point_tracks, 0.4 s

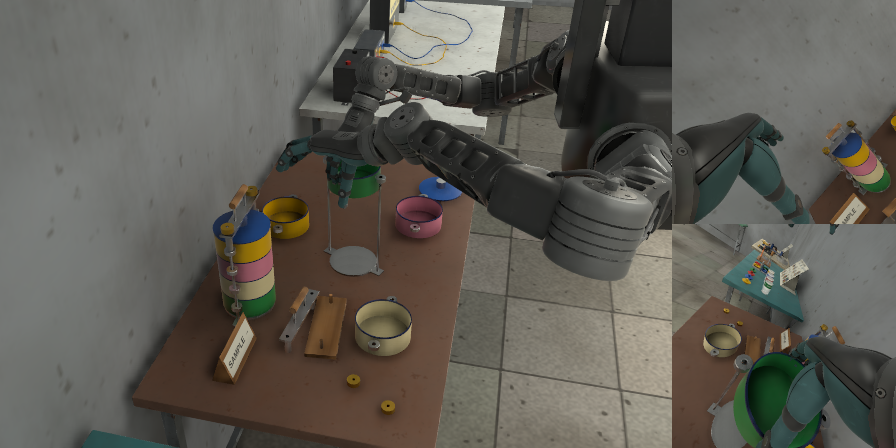R 45 -128 1644, 0 81 59, -57 49 -66, 96, tips 17 -20 119, 21 113 119, 4 113 122, -13 109 120. L -34 -73 1226, -40 68 62, 79 59 -14, 96, tips 15 12 123, 21 -106 124, 4 -106 125, -13 -107 122. Base. Camera 1125, -1 -81 -58
0: (354.9, 121.4, 1.574)
1: (367.8, 157.1, 1.683)
2: (340.2, 178.8, 1.606)
3: (0.017, -0.020, 0.119)
4: (0.021, 0.113, 0.119)
5: (0.004, 0.113, 0.122)
6: (-0.013, 0.109, 0.120)
10: (343.5, 127.6, 1.152)
11: (342.0, 200.4, 1.218)
12: (289.1, 161.1, 1.235)
13: (0.015, 0.012, 0.123)
14: (0.021, -0.106, 0.124)
15: (0.004, -0.106, 0.125)
16: (-0.013, -0.107, 0.122)
base: (0.000, 0.000, 0.000)

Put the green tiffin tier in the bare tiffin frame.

0: (354.8, 125.3, 1.579)
1: (367.7, 160.7, 1.688)
2: (340.1, 182.4, 1.611)
3: (0.011, 0.009, 0.124)
4: (0.019, 0.087, 0.126)
5: (0.005, 0.095, 0.125)
6: (-0.010, 0.095, 0.124)
10: (343.2, 127.5, 1.152)
11: (341.7, 200.3, 1.218)
12: (288.8, 160.9, 1.234)
